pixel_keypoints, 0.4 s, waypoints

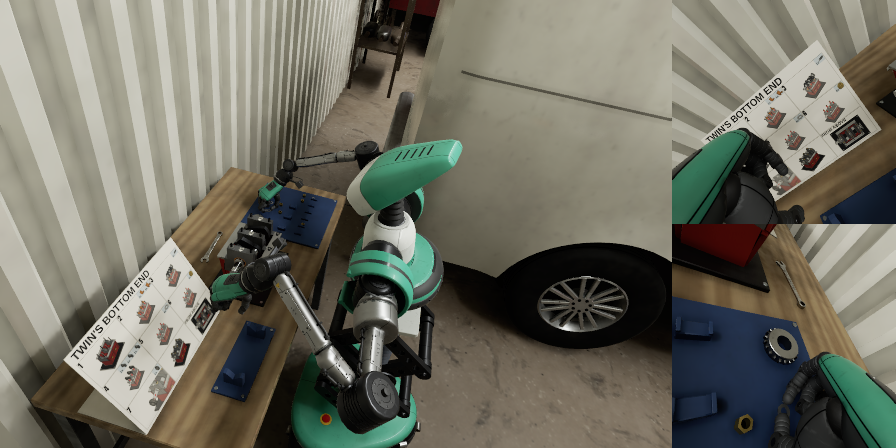R -288 -54 1761, -14 76 63, -79 30 -54, 3, tips 17 34 107, 18 60 108, 7 43 74, -10 40 66, -21 39 59. L -257 203 1008, -14 77 63, 96 26 -10, 22, tips 15 -21 124, 15 -73 125, 6 -43 74, -10 -40 66, -21 -39 60. Base. Camera 1112, 14 -76 -63

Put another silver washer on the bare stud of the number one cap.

R433445499434478497432479501t501503498i501495498m500501496r500500496l501500497 L394571500t500500500i500500500m500500499r500500500l500500500 B500500500
